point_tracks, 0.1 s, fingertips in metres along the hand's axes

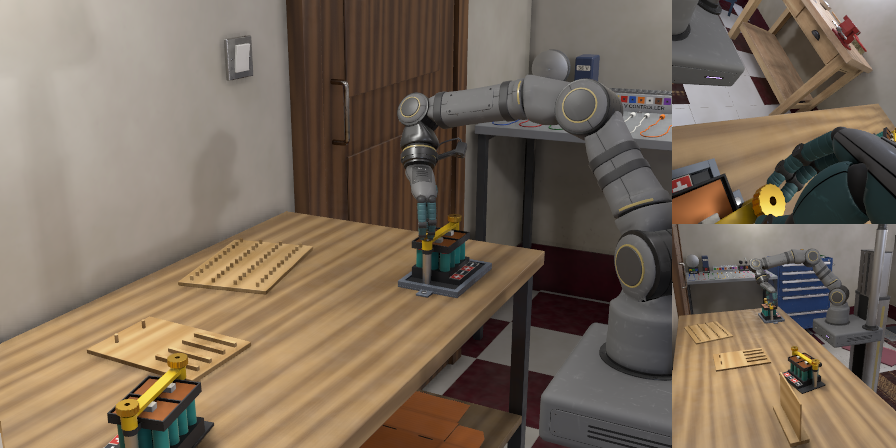R 159 13 1485, 3 95 31, -9 31 -95, 19, tips 11 22 104, 20 55 105, 5 54 105. Base. Camera 573, -3 -95 -30
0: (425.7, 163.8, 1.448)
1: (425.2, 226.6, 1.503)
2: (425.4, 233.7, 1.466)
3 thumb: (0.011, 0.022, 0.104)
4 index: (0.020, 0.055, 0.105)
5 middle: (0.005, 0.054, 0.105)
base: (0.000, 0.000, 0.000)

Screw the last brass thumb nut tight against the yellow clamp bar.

0: (426.1, 163.4, 1.448)
1: (428.7, 228.0, 1.494)
2: (421.9, 231.7, 1.475)
3 thumb: (0.014, 0.033, 0.102)
4 index: (0.019, 0.050, 0.104)
5 middle: (0.005, 0.051, 0.104)
